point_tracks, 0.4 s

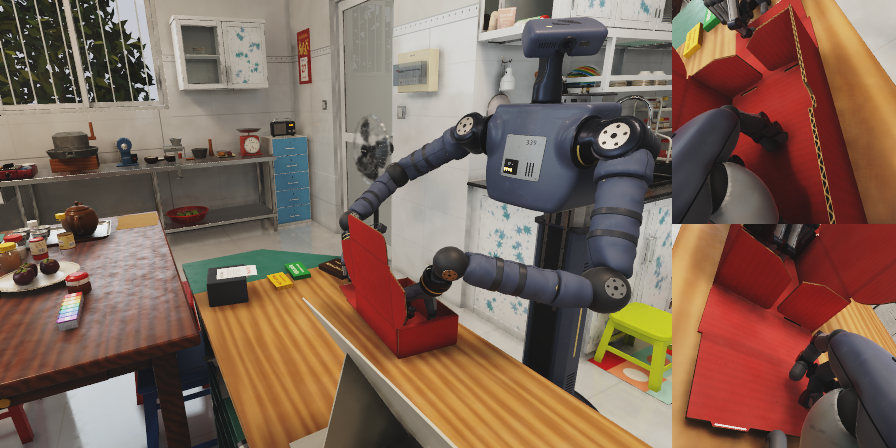R 76 194 1264, 6 100 8, 3 8 -100, 30, tips 15 16 107, 16 78 108, 7 44 74, -10 40 66, -21 39 59. L 200 249 1017, 4 96 26, 59 19 -79, 88, tips 15 5 124, 23 -98 125, 7 -97 125, -10 -40 66, -21 -39 59. Base. Camera 1299, -3 -96 -29
0: (357.8, 247.7, 1.254)
1: (359.1, 284.7, 1.289)
2: (360.6, 288.5, 1.239)
3: (0.015, 0.016, 0.107)
4: (0.016, 0.078, 0.108)
5: (0.007, 0.044, 0.074)
6: (-0.010, 0.040, 0.066)
7: (-0.021, 0.039, 0.059)
10: (417.0, 278.9, 0.986)
11: (433.3, 332.8, 0.975)
12: (400.8, 316.1, 1.060)
13: (0.015, 0.005, 0.124)
14: (0.023, -0.098, 0.125)
15: (0.007, -0.097, 0.125)
16: (-0.010, -0.040, 0.066)
17: (-0.021, -0.039, 0.059)
base: (0.000, 0.000, 0.000)

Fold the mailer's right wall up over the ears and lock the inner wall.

0: (354.2, 242.1, 1.274)
1: (359.9, 281.3, 1.276)
2: (360.8, 280.4, 1.227)
3: (0.017, 0.016, 0.107)
4: (0.016, 0.077, 0.107)
5: (0.007, 0.044, 0.075)
7: (-0.022, 0.039, 0.059)
10: (416.0, 281.6, 0.991)
11: (434.6, 335.6, 0.976)
12: (400.8, 319.0, 1.065)
14: (0.023, -0.099, 0.126)
15: (0.007, -0.107, 0.125)
16: (-0.010, -0.041, 0.065)
17: (-0.021, -0.040, 0.059)
